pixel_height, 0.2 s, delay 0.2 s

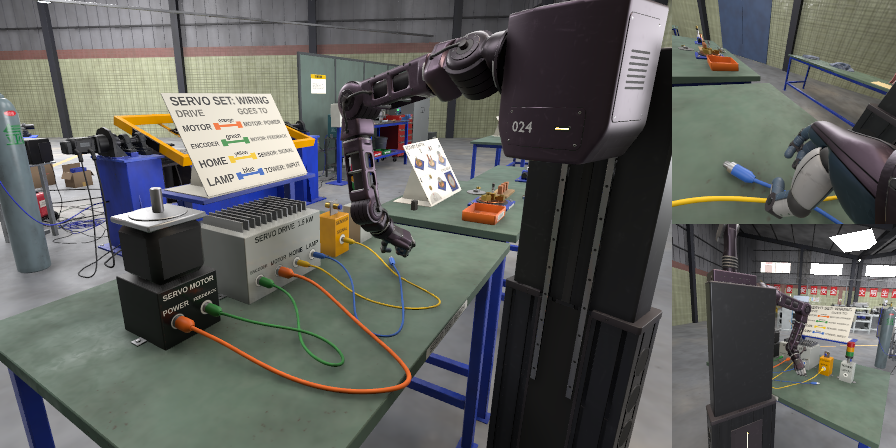R 165 413 1080, -2 87 48, 100 0 4, 16, tips 14 19 91, 14 60 92, 5 36 63, -8 34 55, -18 33 50. Base. Camera 471, 0 29 96, 100 1 0

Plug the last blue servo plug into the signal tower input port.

R394252050500502500500t500500500i500500500m500500500l501499500 B500500500
